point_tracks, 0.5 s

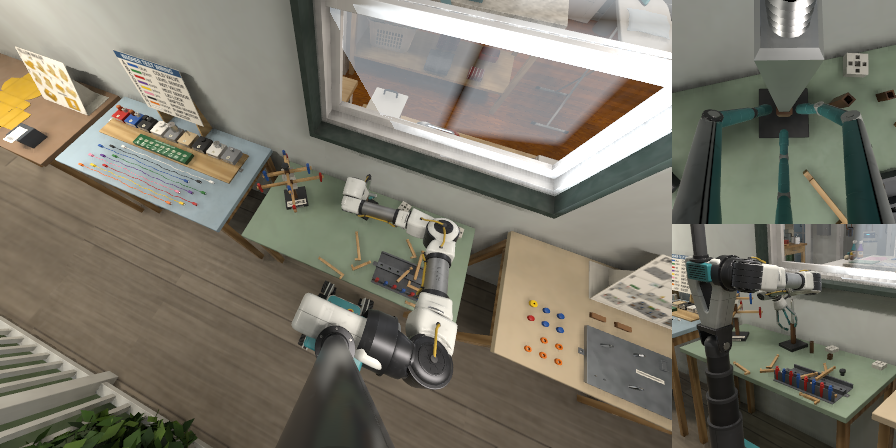R 150 -138 1186, 26 3 97, 44 89 -14, 42, tips 0 -27 199, 24 14 199, -23 13 199. Base. Camera 1179, 0 -38 -92
0: (359.9, 193.3, 1.070)
1: (360.7, 191.8, 1.191)
2: (366.0, 202.0, 1.182)
3: (0.000, -0.027, 0.199)
4: (0.024, 0.014, 0.199)
5: (-0.023, 0.013, 0.199)
base: (0.000, 0.000, 0.000)

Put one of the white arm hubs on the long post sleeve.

0: (356.4, 194.5, 1.010)
1: (358.3, 192.7, 1.129)
2: (361.9, 203.7, 1.123)
3: (0.000, -0.025, 0.199)
4: (0.022, 0.013, 0.199)
5: (-0.021, 0.012, 0.199)
